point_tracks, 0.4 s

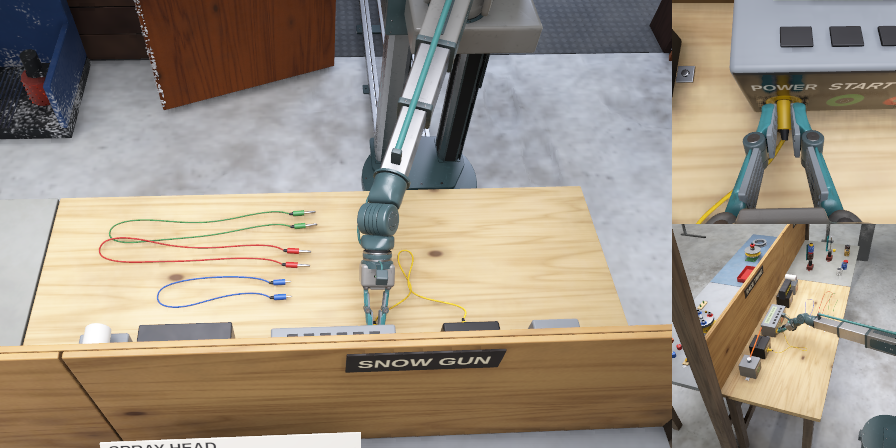R 86 217 1421, -2 99 10, -100 -1 -8, 12. Base. Camera 1328, 2 -59 -81
0: (376.0, 268.3, 1.409)
1: (382.0, 322.9, 1.423)
2: (367.1, 323.0, 1.420)
base: (0.000, 0.000, 0.000)

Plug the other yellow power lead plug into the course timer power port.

0: (376.0, 268.0, 1.409)
1: (385.7, 322.7, 1.423)
2: (363.4, 322.8, 1.419)
